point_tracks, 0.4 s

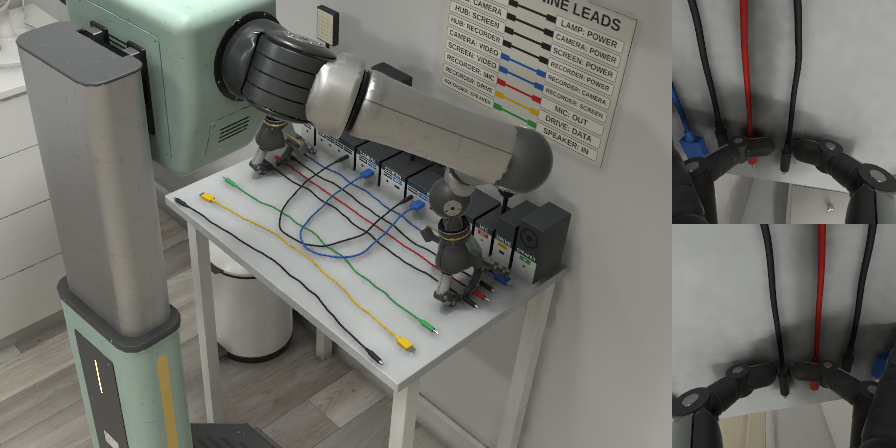R 248 145 1717, 18 82 54, 74 -47 47, 11, tips 0 -16 128, 23 101 131, 0 14 130, -23 102 129. L -146 -133 2062, -8 65 76, -75 47 -47, 14, tips 0 16 129, 23 -102 130, 0 -15 131, -23 -102 129. Base. Camera 1156, 2 -79 -61
0: (455.7, 247.4, 1.652)
1: (456.6, 301.2, 1.709)
2: (467.5, 292.9, 1.724)
3: (0.000, -0.016, 0.128)
4: (0.023, 0.101, 0.131)
5: (0.000, 0.014, 0.130)
6: (-0.023, 0.102, 0.129)
10: (274.0, 129.2, 1.971)
11: (267.2, 169.5, 2.054)
12: (278.4, 163.3, 2.070)
13: (0.000, 0.016, 0.129)
14: (0.023, -0.102, 0.130)
15: (0.000, -0.015, 0.131)
16: (-0.023, -0.102, 0.129)
base: (0.000, 0.000, 0.000)

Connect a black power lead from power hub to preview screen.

0: (455.9, 249.1, 1.654)
1: (457.2, 302.5, 1.711)
2: (467.0, 295.1, 1.725)
3: (0.000, -0.012, 0.129)
4: (0.023, 0.103, 0.129)
5: (0.000, 0.010, 0.131)
6: (-0.023, 0.103, 0.129)
10: (273.9, 130.2, 1.975)
11: (267.8, 169.9, 2.059)
12: (277.1, 164.7, 2.072)
13: (0.000, 0.011, 0.130)
14: (0.023, -0.102, 0.129)
15: (0.000, -0.010, 0.131)
